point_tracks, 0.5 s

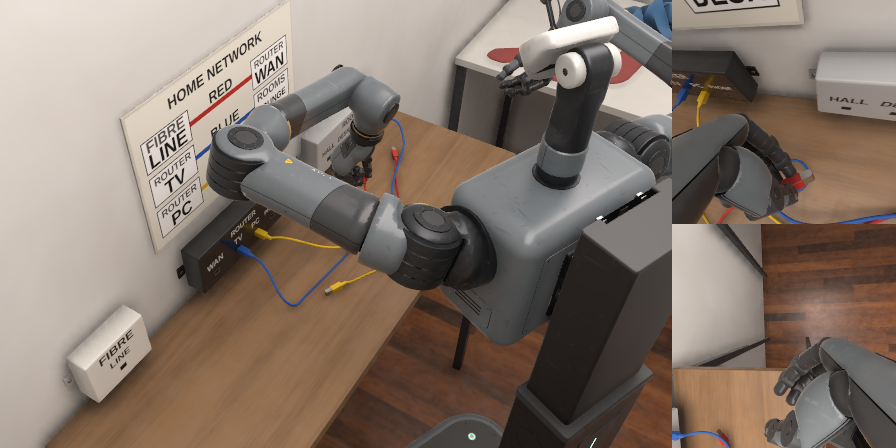R 383 -323 1603, -87 45 19, 40 42 82, 25, tips 17 26 123, 25 68 125, 6 67 124, -13 40 67. L 54 -102 1467, 40 45 80, 89 -41 -21, 5, tips 16 -37 124, 25 -59 125, 6 -59 124, -14 -43 56. Base. Camera 1077, 0 -71 -71
0: (553.9, 53.8, 1.579)
1: (502.4, 74.3, 1.584)
2: (506.5, 85.9, 1.621)
3: (0.017, 0.026, 0.123)
4: (0.025, 0.068, 0.125)
5: (0.006, 0.067, 0.124)
6: (-0.013, 0.040, 0.067)
10: (337.9, 142.3, 1.371)
11: (366.5, 171.0, 1.464)
12: (355.6, 176.2, 1.470)
13: (0.016, -0.037, 0.124)
14: (0.025, -0.059, 0.125)
15: (0.006, -0.059, 0.124)
16: (-0.014, -0.043, 0.056)
base: (0.000, 0.000, 0.000)

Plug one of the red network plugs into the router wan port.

0: (553.9, 53.7, 1.579)
1: (502.4, 74.2, 1.584)
2: (506.5, 86.0, 1.621)
3: (0.017, 0.025, 0.123)
4: (0.025, 0.068, 0.124)
6: (-0.013, 0.040, 0.066)
10: (302.7, 179.1, 1.292)
11: (346.3, 195.2, 1.378)
12: (339.2, 201.9, 1.384)
13: (0.021, -0.063, 0.113)
14: (0.024, -0.044, 0.119)
15: (0.006, -0.048, 0.119)
16: (-0.013, -0.043, 0.056)
